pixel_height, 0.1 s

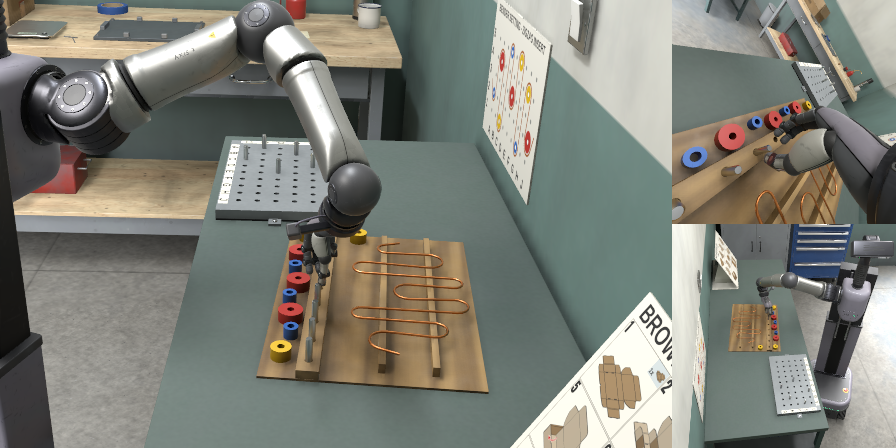R -2 616 1119, 0 100 0, -33 0 94, 24, tips 13 21 105, 20 58 106, 5 58 105, -8 34 55. Base. Camera 689, 2 43 90, 100 -4 0

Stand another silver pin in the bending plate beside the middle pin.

R318277064500500500493t500505500i500494500m500495500r500500500 B500500500
